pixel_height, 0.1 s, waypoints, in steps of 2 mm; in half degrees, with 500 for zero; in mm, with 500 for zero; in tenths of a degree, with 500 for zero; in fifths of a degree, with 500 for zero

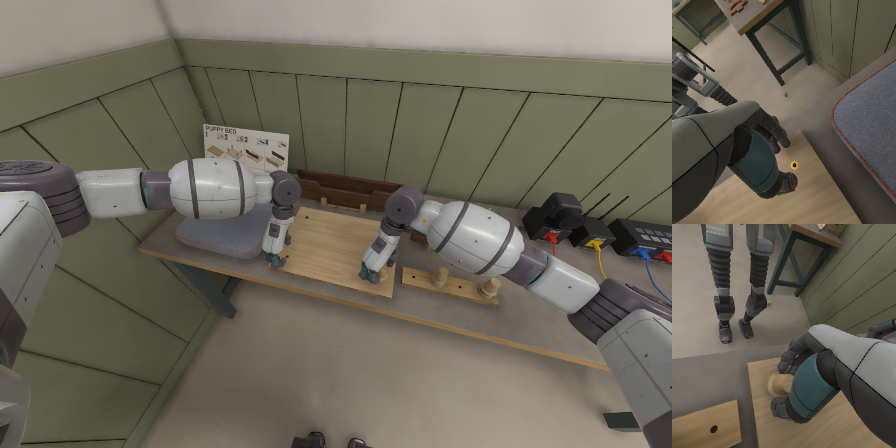R 148 631 379, 25 95 17, -79 30 -53, 45, tips 21 25 153, 34 91 154, 9 91 154. L -184 639 462, 9 96 28, 31 -29 91, 45, tips 21 -26 153, 33 -90 155, 9 -91 155. Base. Head 5 47. Camera 1529, 0 74 68, 100 0 0

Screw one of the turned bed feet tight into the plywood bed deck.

R381269449499441500500t500500500i500501500m500499500 L282249445500442500500t500500500i500500500m500500500 B500500500 E503500
